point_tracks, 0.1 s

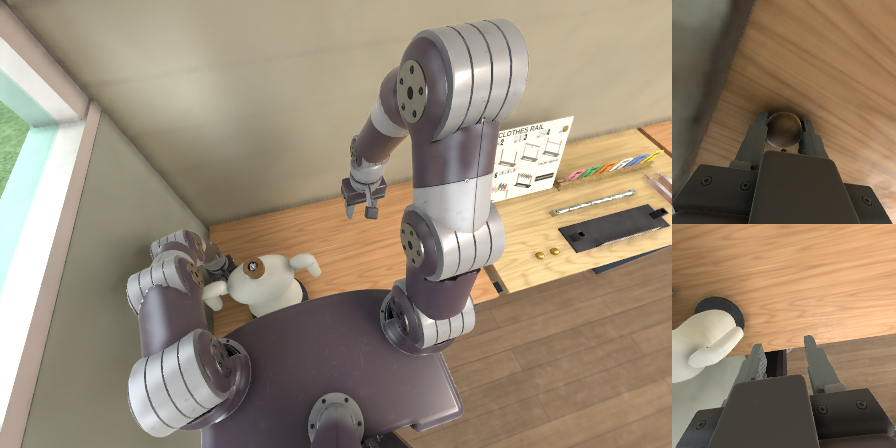R 63 -37 712, -1 47 88, 96 -25 14, 48. L -419 209 1067, -1 49 87, 82 -50 29, 39. Base. Camera 1043, 0 -50 -87
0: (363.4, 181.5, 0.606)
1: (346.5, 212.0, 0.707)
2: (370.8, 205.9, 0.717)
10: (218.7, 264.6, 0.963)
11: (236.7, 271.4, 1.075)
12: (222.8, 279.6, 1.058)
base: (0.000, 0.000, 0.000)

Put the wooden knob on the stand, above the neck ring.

0: (363.5, 181.5, 0.606)
1: (346.6, 212.0, 0.707)
2: (370.8, 205.9, 0.717)
10: (217.6, 263.5, 0.955)
11: (234.7, 271.2, 1.067)
12: (223.1, 278.0, 1.052)
